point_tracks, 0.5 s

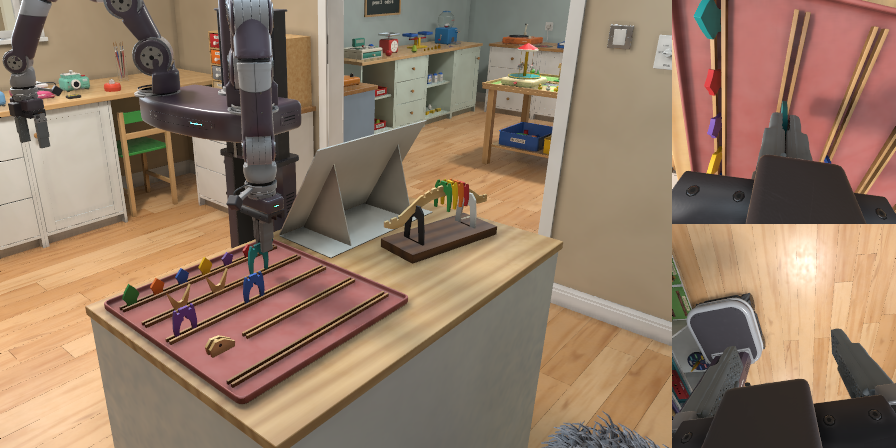R -868 -240 1739, 0 92 39, -81 -23 54, 94. L -163 47 1369, 0 92 40, 73 27 -63, 6. Base. Camera 650, 0 -92 -39
0: (25.0, 97.8, 1.692)
1: (44.2, 142.6, 1.708)
2: (23.0, 136.5, 1.770)
10: (260.4, 194.1, 1.322)
11: (266.9, 245.4, 1.361)
12: (259.5, 242.1, 1.377)
base: (0.000, 0.000, 0.000)

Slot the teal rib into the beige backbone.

0: (25.1, 97.8, 1.693)
1: (44.3, 142.6, 1.708)
2: (23.1, 136.5, 1.770)
10: (285.8, 158.2, 1.297)
11: (291.3, 210.9, 1.340)
12: (284.0, 209.1, 1.350)
base: (0.000, 0.000, 0.001)
